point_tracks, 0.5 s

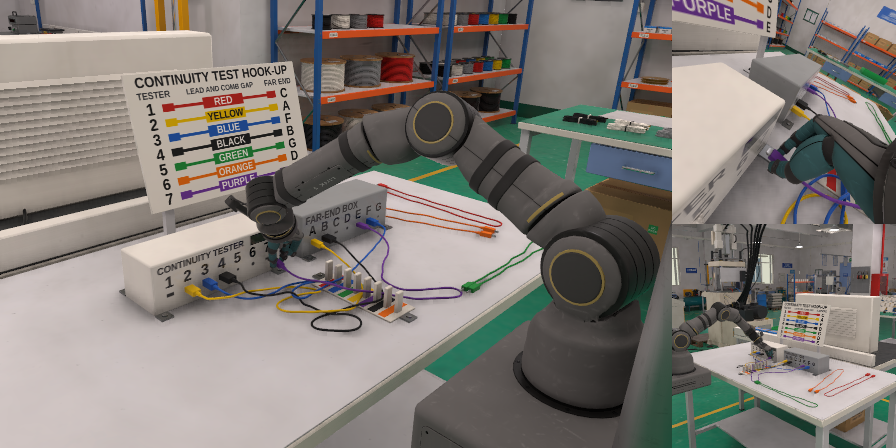R -112 72 1134, -32 77 55, 64 -25 72, 1, tips 13 29 104, 14 48 106, 6 38 52. Base. Camera 525, 3 -93 -37
0: (294.3, 211.8, 1.067)
1: (272.9, 262.3, 1.126)
2: (280.8, 259.0, 1.141)
3: (0.013, 0.029, 0.104)
4: (0.014, 0.048, 0.106)
5: (0.006, 0.038, 0.052)
base: (0.000, 0.000, 0.000)

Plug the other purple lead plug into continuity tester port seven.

0: (302.2, 214.6, 1.054)
1: (280.4, 265.5, 1.113)
2: (287.8, 262.4, 1.127)
3: (0.018, 0.056, 0.092)
4: (0.019, 0.020, 0.090)
